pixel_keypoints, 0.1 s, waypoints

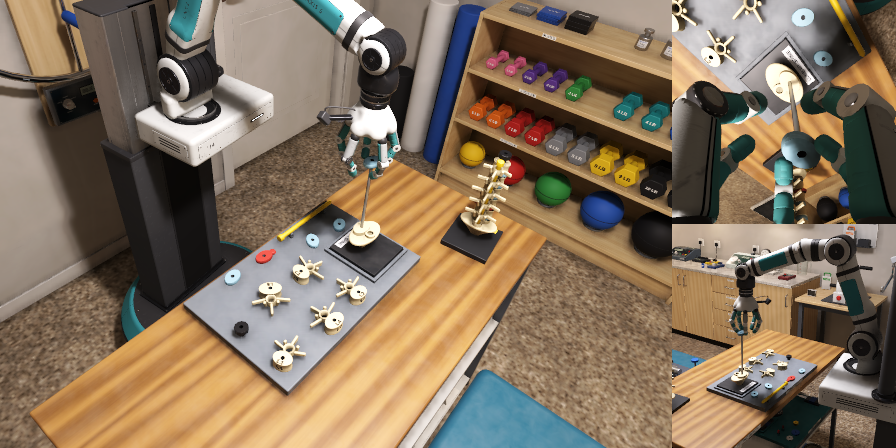R 61 -131 1064, -9 71 69, 67 -47 57, 58, tips 0 -36 147, 34 -11 147, 22 30 147, -22 30 146, -34 -11 147. Base. Camera 921, 8 -73 -68

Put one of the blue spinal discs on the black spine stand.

R534343507517422510535405502t500500500i500500500m491499498r511498497l500500500 B500501500
